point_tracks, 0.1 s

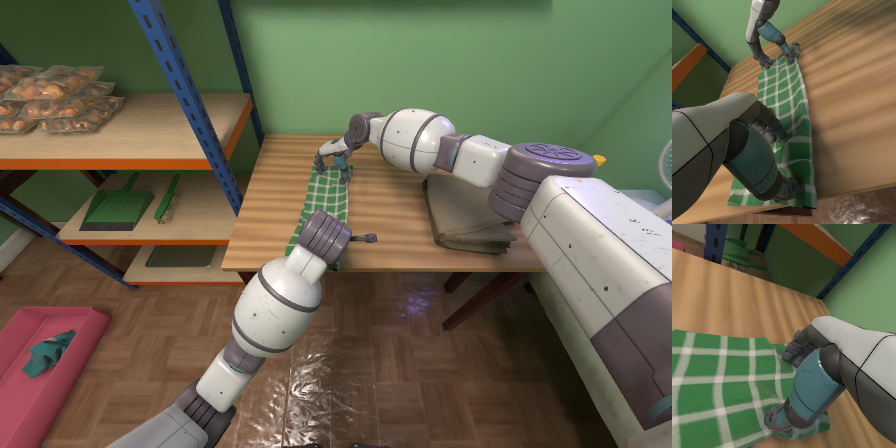R -16 -188 910, -1 62 79, -81 -46 36, 83, tips 21 5 153, 29 108 154, 5 108 154. L -26 67 706, -1 62 79, 20 77 -60, 70, tips 18 -16 153, 30 -103 155, 6 -108 154. Base. Head 0 52. Camera 1385, 0 -62 -78
0: (330.5, 146.1, 0.815)
1: (341.9, 178.9, 0.891)
2: (320.1, 168.4, 0.928)
3: (0.021, 0.005, 0.153)
4: (0.029, 0.108, 0.154)
5: (0.005, 0.108, 0.154)
10: (325.1, 220.1, 0.612)
11: (329.0, 258.8, 0.679)
12: (323.5, 233.4, 0.733)
13: (0.018, -0.016, 0.153)
14: (0.030, -0.103, 0.155)
15: (0.006, -0.108, 0.154)
base: (0.000, 0.000, 0.000)
head: (0.001, 0.899)

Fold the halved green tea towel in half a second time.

0: (330.3, 147.6, 0.820)
1: (341.4, 180.0, 0.896)
2: (320.4, 170.0, 0.931)
3: (0.022, 0.007, 0.153)
4: (0.030, 0.107, 0.154)
5: (0.005, 0.107, 0.155)
10: (325.4, 221.2, 0.615)
11: (329.3, 259.1, 0.684)
12: (323.8, 234.4, 0.736)
13: (0.022, -0.014, 0.154)
14: (0.030, -0.101, 0.155)
15: (0.006, -0.104, 0.154)
